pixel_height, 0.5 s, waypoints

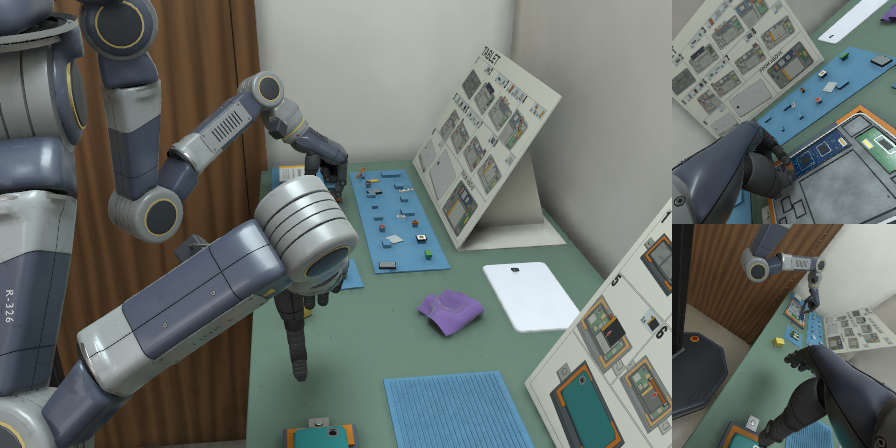R -53 444 627, -1 100 9, -5 -9 99, 96, tips 15 -12 123, 21 106 124, 4 106 125, -13 107 122, -28 104 102. L -29 526 1190, 1 100 1, -100 1 -8, 0, tips 15 -34 124, 16 -55 124, 7 -44 67, -10 -41 60, -21 -41 54. Base. Camera 559, -1 44 90, 100 3 0

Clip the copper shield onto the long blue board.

R300331115500500500500t500500500i500500500m500500500r500500500 L327196031499500501501t500500500i499496501m500501504r500500503l500500502 B500500500
